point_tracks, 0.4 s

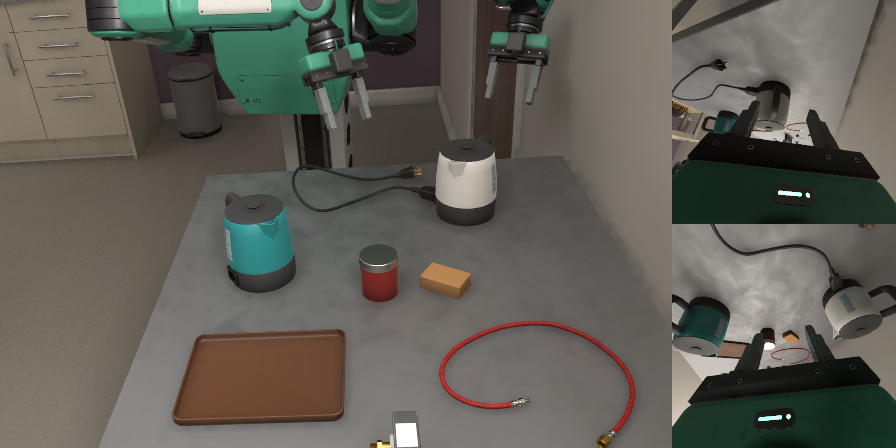R 22 -190 1211, 29 95 12, 87 -31 38, 61. L 343 -253 1337, -22 98 -3, 88 18 -44, 70. Camera 663, -8 -85 -51
0: (327.9, 50.8, 1.197)
1: (327.4, 122.3, 1.196)
2: (366.5, 111.0, 1.227)
10: (521.1, 36.1, 1.340)
11: (531.4, 97.2, 1.317)
12: (486.2, 92.7, 1.357)

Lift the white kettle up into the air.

0: (355.5, 65.4, 1.222)
1: (370.2, 132.1, 1.206)
2: (399.8, 118.3, 1.248)
10: (518.7, 67.4, 1.351)
11: (521.8, 124.9, 1.310)
12: (479.8, 118.4, 1.353)
